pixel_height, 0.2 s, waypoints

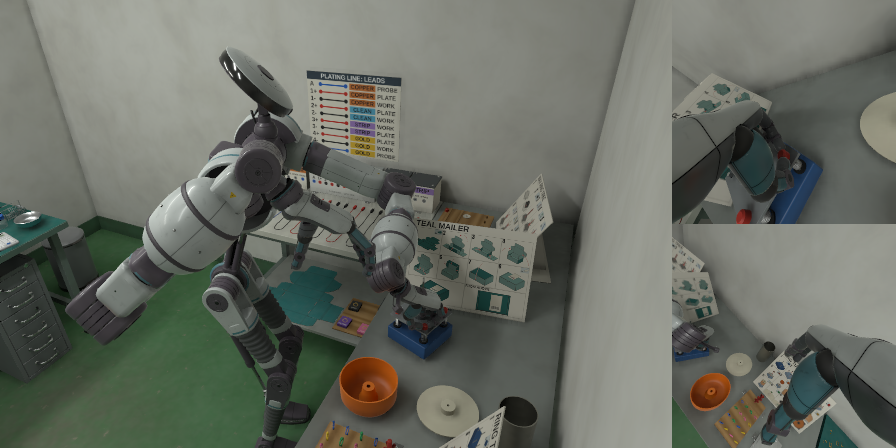R -28 553 788, 1 100 0, 99 -1 -10, 119, tips 21 -14 152, 30 130 154, 6 130 155. L 237 1016 1098, 4 100 8, -97 5 -23, 4, tips 24 -41 134, 27 -73 136, 9 -56 78. Base. Camera 1127, -2 51 86, 100 3 0

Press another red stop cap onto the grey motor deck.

R331262574500500501500t500500500i500500500m500500500 L424324116500499501501t500500499i500500499m500500500 B500500500
